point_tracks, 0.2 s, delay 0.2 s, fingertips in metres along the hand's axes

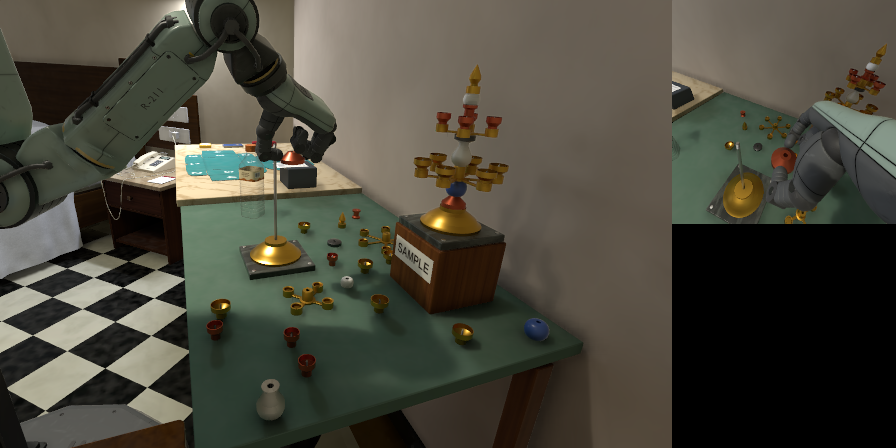R -73 -107 646, -22 70 68, 91 -11 40, 20, tips 23 28 130, 24 82 130, 8 54 76, -14 52 67. Base. Camera 366, 5 -93 -37
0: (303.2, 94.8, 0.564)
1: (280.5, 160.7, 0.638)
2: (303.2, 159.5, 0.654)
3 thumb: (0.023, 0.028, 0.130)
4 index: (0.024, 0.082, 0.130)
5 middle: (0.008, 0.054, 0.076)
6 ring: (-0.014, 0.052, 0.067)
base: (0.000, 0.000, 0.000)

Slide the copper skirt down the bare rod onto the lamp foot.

0: (286.4, 70.7, 0.607)
1: (269.2, 134.6, 0.683)
2: (282.4, 134.2, 0.695)
3 thumb: (0.023, 0.043, 0.124)
4 index: (0.025, 0.068, 0.124)
5 middle: (0.008, 0.053, 0.077)
